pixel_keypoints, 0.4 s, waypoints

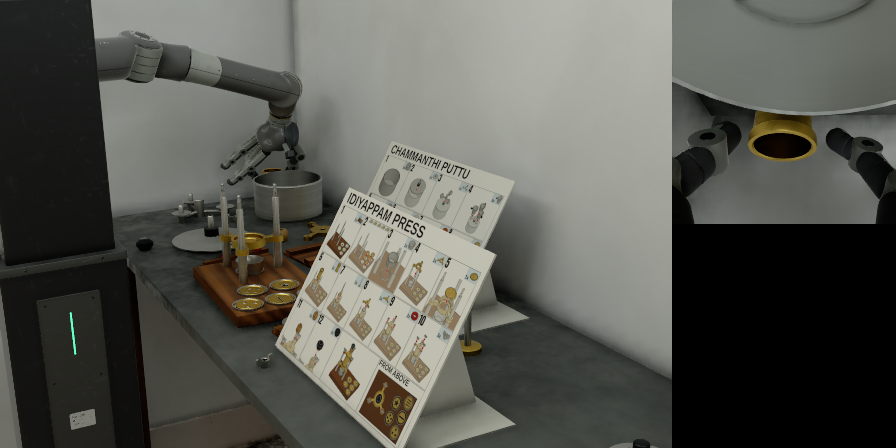R -173 -143 2505, -16 70 69, -93 13 -34, 74, tips 0 -50 176, 30 122 159, 0 48 178, -30 124 157. Base. Camera 1437, -3 -96 -29

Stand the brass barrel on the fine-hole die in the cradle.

R441370500449417499422422501t500508500i500502498m500492500r500500500 B500500500
